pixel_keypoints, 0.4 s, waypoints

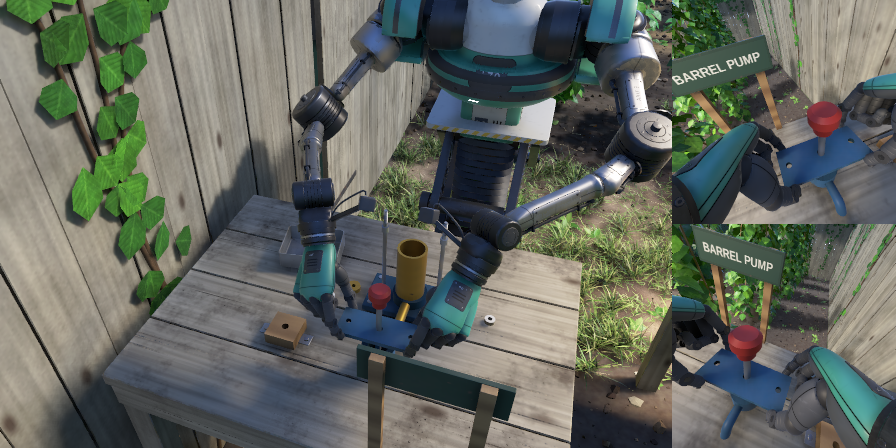R 16 164 960, 40 80 45, -35 59 -73, 34, tips 15 12 124, 15 79 126, 6 44 64, -10 41 57, -21 41 52. L 129 187 924, -36 64 68, 34 -59 73, 34, tips 15 -14 124, 15 -80 125, 6 -44 64, -10 -41 57, -22 -41 52. Base. Camera 833, -3 -78 -62

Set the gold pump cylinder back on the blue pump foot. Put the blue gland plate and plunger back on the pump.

R476511451511585449503610459t501522496i502477496m500501498r499502499l500501499 L617556447582611446576637457t501478496i502523496m500499498r499498499l500500500 B500500500
